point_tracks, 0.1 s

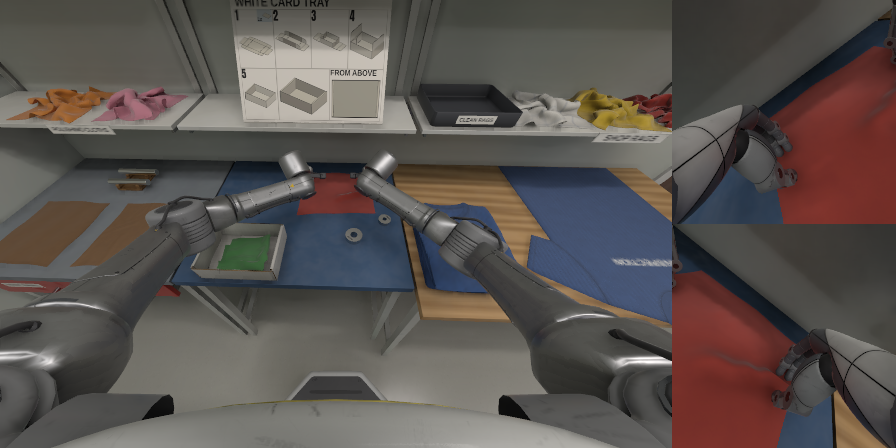R 123 -136 911, 0 62 78, -1 -78 62, 23, tips 15 31 134, 25 69 135, 6 71 135, -11 71 132. L -110 -136 910, 0 62 79, 0 79 -62, 27, tips 15 -27 135, 25 -70 136, 7 -71 135, -11 -71 131. Base. Head 0 50. Camera 630, 0 -64 -77
0: (368.9, 165.2, 0.817)
1: (365.8, 193.1, 0.898)
2: (364.9, 185.9, 0.925)
3: (0.015, 0.031, 0.134)
4: (0.025, 0.069, 0.135)
5: (0.006, 0.071, 0.135)
6: (-0.011, 0.071, 0.132)
10: (304.7, 165.4, 0.816)
11: (307.5, 193.6, 0.896)
12: (308.4, 185.7, 0.925)
13: (0.015, -0.027, 0.135)
14: (0.025, -0.070, 0.136)
15: (0.007, -0.071, 0.135)
16: (-0.011, -0.071, 0.131)
base: (0.000, 0.000, 0.000)
head: (0.001, 0.873)

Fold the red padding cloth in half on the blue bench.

0: (368.8, 165.5, 0.819)
1: (365.5, 191.4, 0.907)
2: (365.1, 188.0, 0.919)
3: (0.017, 0.058, 0.124)
4: (0.023, 0.051, 0.129)
5: (0.006, 0.060, 0.131)
6: (-0.011, 0.064, 0.132)
10: (304.6, 166.1, 0.818)
11: (307.5, 193.2, 0.902)
12: (308.2, 187.1, 0.924)
13: (0.016, -0.040, 0.132)
14: (0.024, -0.062, 0.134)
15: (0.007, -0.068, 0.134)
16: (-0.011, -0.066, 0.131)
head: (0.002, 0.873)
